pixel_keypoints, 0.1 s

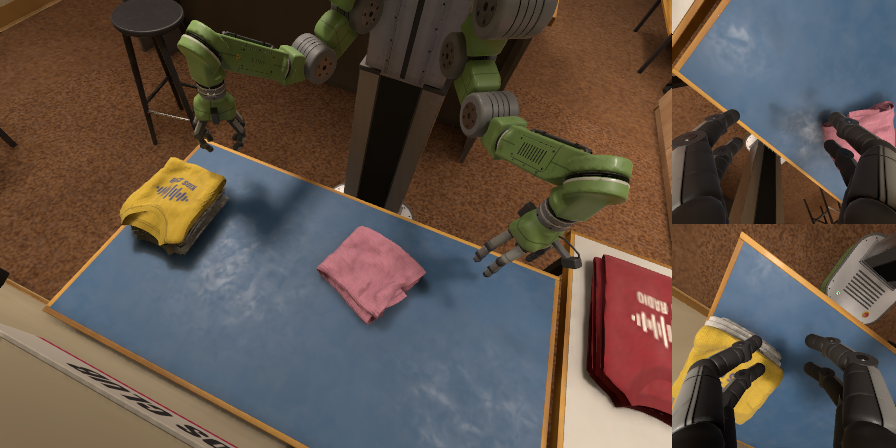R -296 -215 875, -13 54 83, 97 -10 22, 47, tips 18 -32 147, 18 32 147, -18 32 147, -18 -31 147. L 364 71 720, -13 54 83, -92 24 -30, 100, tips 18 58 147, 18 -58 147, -18 -58 147, -18 58 147. Base. Camera 1615, 6 -53 -85

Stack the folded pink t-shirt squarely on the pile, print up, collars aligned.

R381328493377387494401384491t500500500i500500500m500500500r500500500 L702503500644560499689536501t500500500i500500500m500499500r500500500 B500500500
